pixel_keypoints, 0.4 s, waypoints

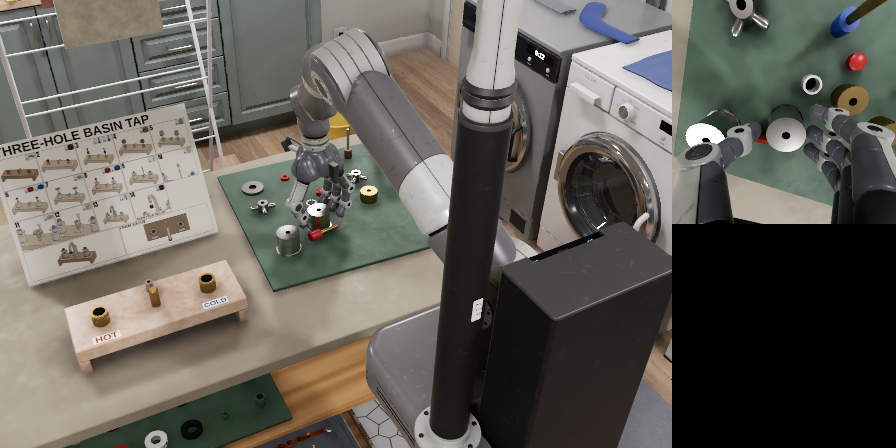R -41 -30 1674, 2 79 61, 72 -43 54, 61, tips 0 -44 176, 30 41 178, 0 41 178, -30 41 178. Base. Camera 1054, -2 -79 -61

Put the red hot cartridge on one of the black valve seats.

R479413500471487503491470497t500512500i500489500m500488500r500488500 B500500500
